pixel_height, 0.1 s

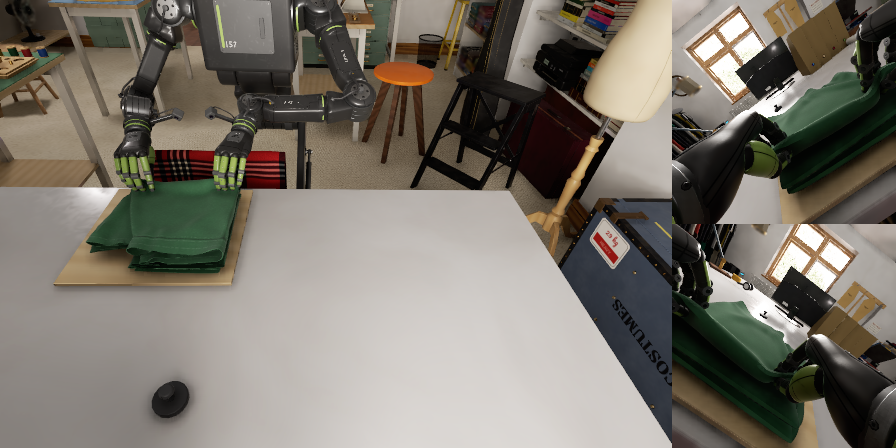R -447 551 762, 16 87 -47, 15 -49 -86, 4, tips 16 39 124, 23 55 127, 4 61 123, -13 59 121, -28 54 109. L -264 551 775, -13 88 -47, 10 48 87, 3, tips 17 -47 121, 21 -64 126, 5 -65 124, -13 -61 121, -27 -62 109. Base. Camera 618, 2 66 75, 100 -3 0

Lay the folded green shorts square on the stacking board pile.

R148185067500500500506t499489500i499512500m500510502r500511501l499515501 L223184067500500500513t498520503i500494499m499492501r500489501l500490500 B500500500
